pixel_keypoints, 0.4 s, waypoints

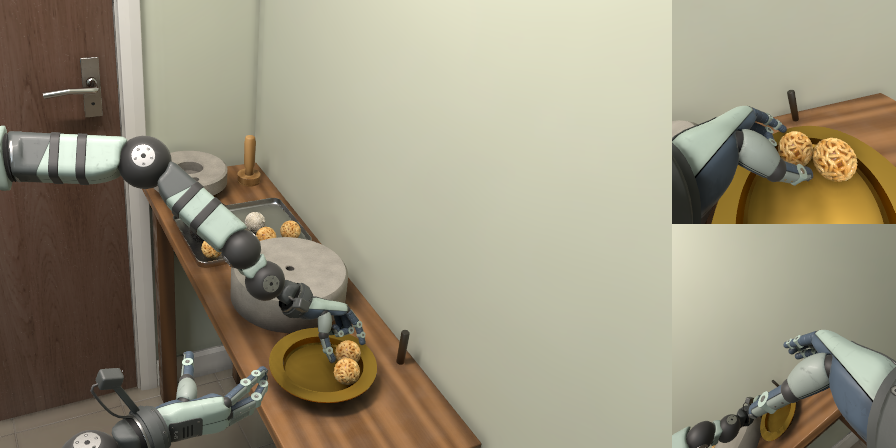R -144 185 981, 22 -54 81, 97 21 -12, 81, tips 13 -10 103, 18 89 104, 3 90 105, -11 90 102. L 20 226 1394, 37 93 8, -75 35 -56, 41, tips 12 -2 105, 13 -74 106, 5 -36 58, -8 -34 52. Base. Camera 974, 9 -85 -52

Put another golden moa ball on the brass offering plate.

R354818500352698500426725500 L475549503487649502513626505t500500500i500499500m500500504r500500502 B500500500
